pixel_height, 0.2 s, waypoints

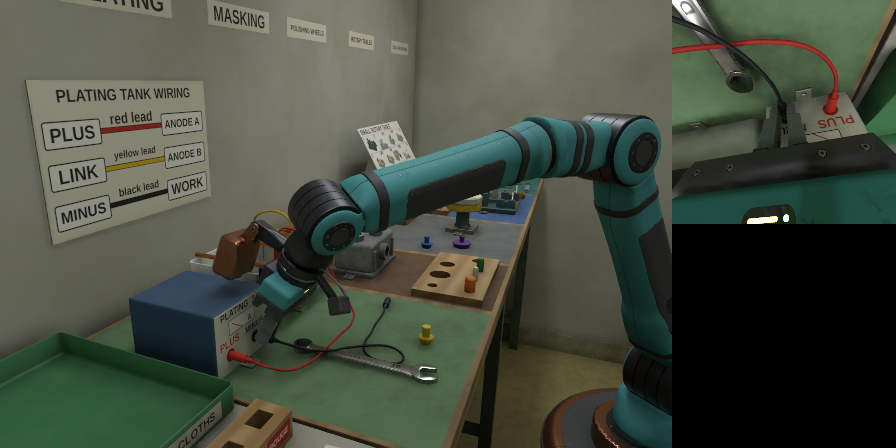R -108 376 705, -42 89 19, -42 0 -91, 10. Camera 415, 0 27 96, 100 0 0

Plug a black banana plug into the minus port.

R260331039500500501490
